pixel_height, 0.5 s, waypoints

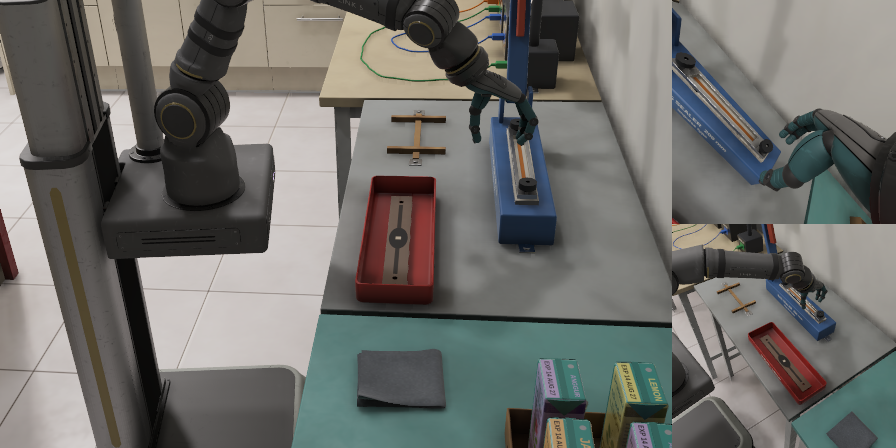R 225 567 1160, 0 100 0, 100 0 -5, 52, tips 12 7 104, 18 72 105, 3 72 105. Base. Camera 729, -2 52 85, 100 4 0

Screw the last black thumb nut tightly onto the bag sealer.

R457118188500507500508t500496500i500503500m500503500 B500500500
